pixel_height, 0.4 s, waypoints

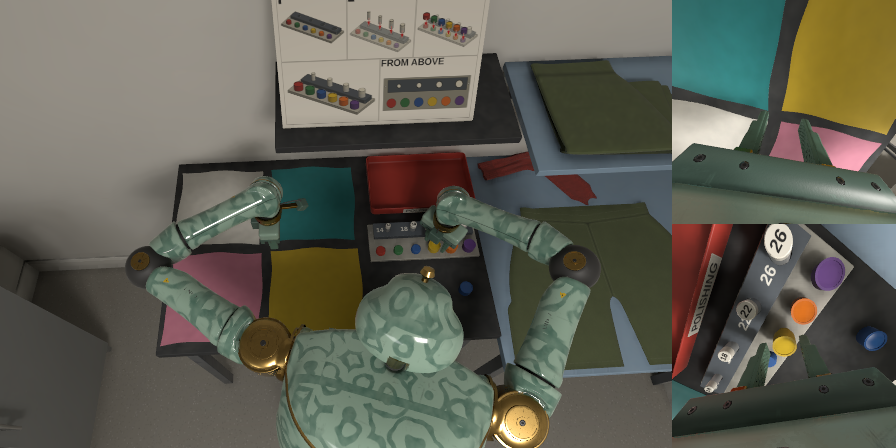R 281 1142 538, 1 100 1, 74 0 -67, 42. L -160 1100 534, 0 100 0, 5 0 -100, 43. Base. Camera 1197, 0 89 46, 100 0 0

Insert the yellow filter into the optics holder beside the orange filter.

R435241059500500500477 L273236097
